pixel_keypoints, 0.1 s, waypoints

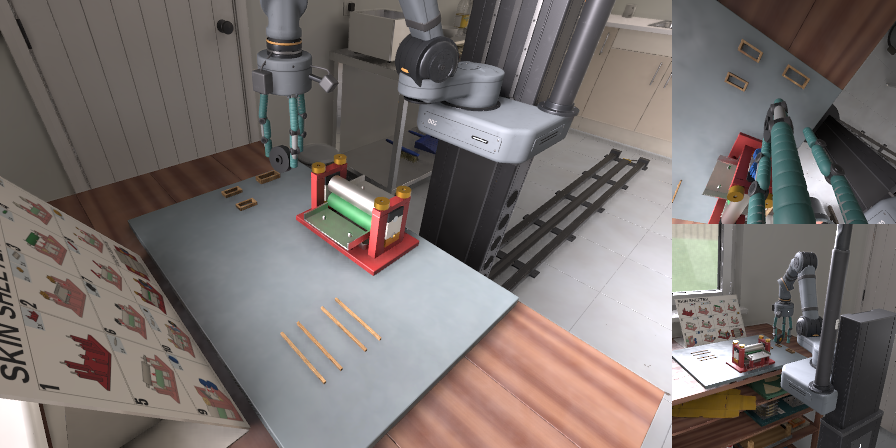R -104 -154 791, -5 78 62, -42 -58 70, 65. Base. Camera 467, 3 -80 -60

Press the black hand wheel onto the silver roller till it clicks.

R453312489465405507444384481 B500500500
